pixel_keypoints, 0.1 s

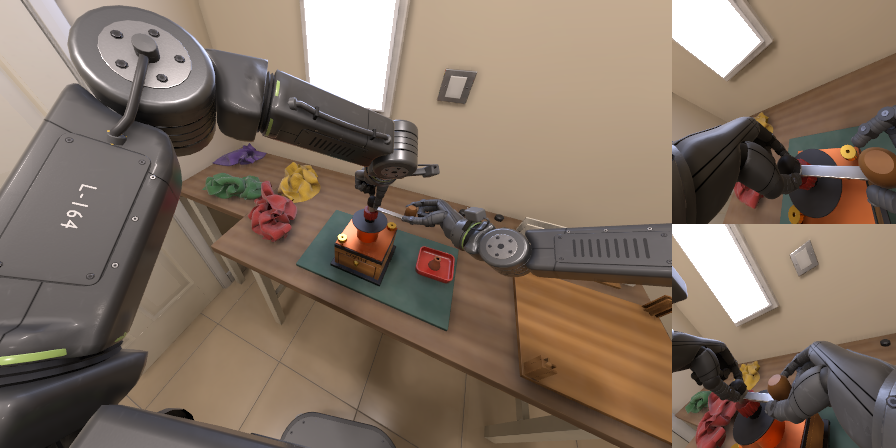R 169 -26 519, -85 -1 52, 41 -64 65, 18, tips 13 18 105, 13 61 105, 5 36 62, -8 34 56, -18 33 50. L 91 -57 542, 0 71 70, 14 70 -70, 11, tips 14 -22 104, 13 -55 105, 6 -36 60, -8 -34 53, -18 -33 48. Base. Camera 576, 0 -71 -70

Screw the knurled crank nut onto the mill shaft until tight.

R631481500570487505572475496t500500500i500500500m501500500r499500500l500500500 L543395498535467507538460490t500489497i502512496m500500498r500500499l501500498 B500500500
